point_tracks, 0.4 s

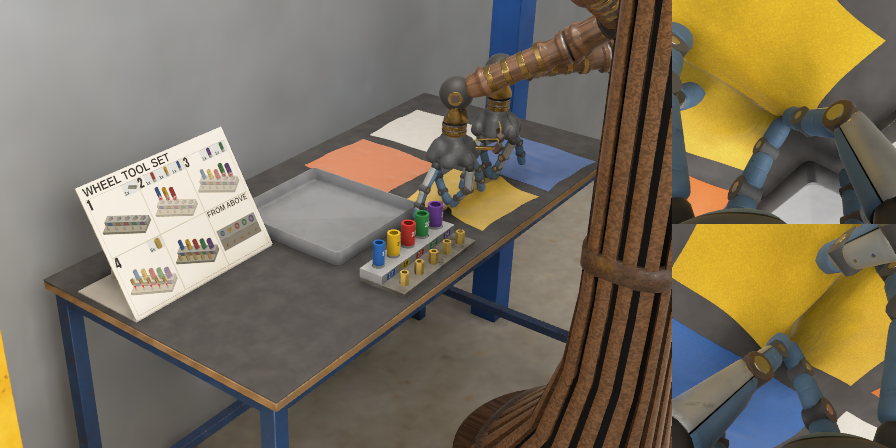R 414 -138 2651, 1 88 47, -66 -35 67, 0, tips 0 -5 181, 116 0 177, 1 7 181, -116 0 177. L 285 -61 2511, 0 88 47, 66 36 -66, 0, tips 0 12 177, 116 0 177, 0 -5 177, -116 0 177. Base. Camera 1166, 0 -88 -47
0: (495.3, 128.8, 2.594)
1: (495.0, 172.1, 2.644)
2: (489.2, 169.7, 2.657)
3: (0.000, -0.005, 0.181)
4: (0.116, 0.000, 0.177)
5: (0.001, 0.007, 0.181)
6: (-0.116, 0.000, 0.177)
10: (451.7, 154.8, 2.455)
11: (452.0, 200.0, 2.505)
12: (446.1, 197.3, 2.518)
13: (0.000, 0.012, 0.177)
14: (0.116, 0.000, 0.177)
15: (0.000, -0.005, 0.177)
16: (-0.116, 0.000, 0.177)
base: (0.000, 0.000, 0.000)

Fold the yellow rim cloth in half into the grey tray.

0: (495.7, 127.5, 2.592)
1: (495.4, 170.9, 2.642)
2: (489.6, 168.5, 2.656)
3: (0.000, 0.029, 0.160)
4: (0.115, 0.000, 0.177)
5: (0.000, -0.035, 0.147)
10: (451.7, 153.3, 2.453)
11: (452.0, 198.5, 2.503)
12: (446.1, 195.8, 2.517)
13: (0.000, -0.011, 0.161)
14: (0.116, 0.000, 0.176)
15: (0.000, 0.028, 0.150)
16: (-0.115, 0.000, 0.178)
